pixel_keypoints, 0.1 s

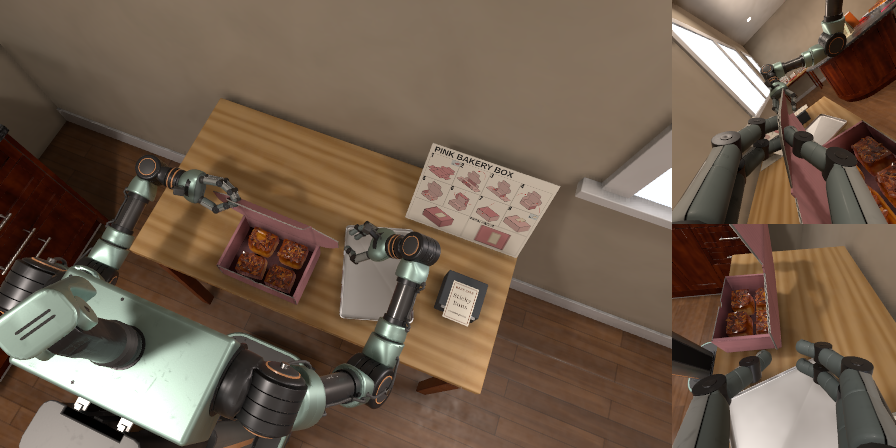R 45 48 1254, -63 -4 77, 44 -84 32, 26, tips 0 -22 145, 12 21 146, -12 21 146. L -267 -61 1213, 93 35 -12, -28 88 38, 0, tips 0 7 145, 12 -10 147, -12 -5 145. Base. Camera 2208, 1 -37 -93

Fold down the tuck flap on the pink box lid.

R547529501512537500520512502t500501499i500500500 L356449510396476513397467509t500473483i500528485m500518490 B500500500
